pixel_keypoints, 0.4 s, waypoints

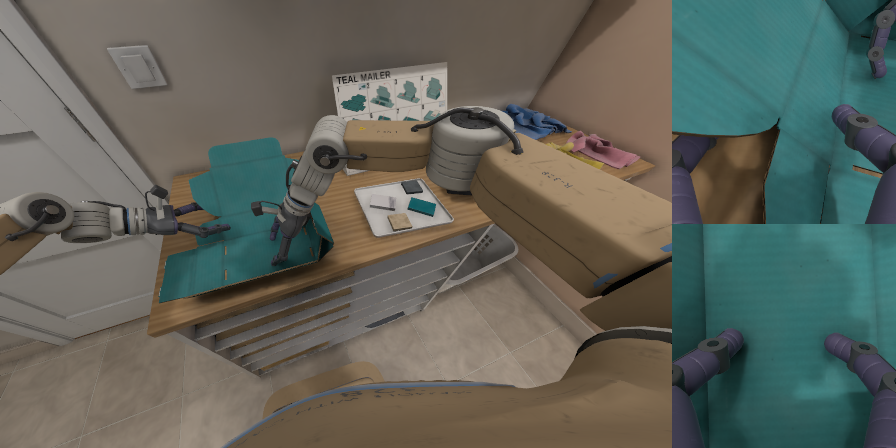R -154 60 560, -48 66 58, -24 -74 63, 60, tips 0 -38 146, 0 38 146. L -308 -16 591, 75 -6 66, 57 56 -59, 69, tips 0 44 146, 0 -42 146. Base. Camera 481, 0 -66 -76

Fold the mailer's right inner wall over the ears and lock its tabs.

R455491515440560511438518518t500502501i500505501 L329491470393507461384474476t500500500i500500500 B500500500
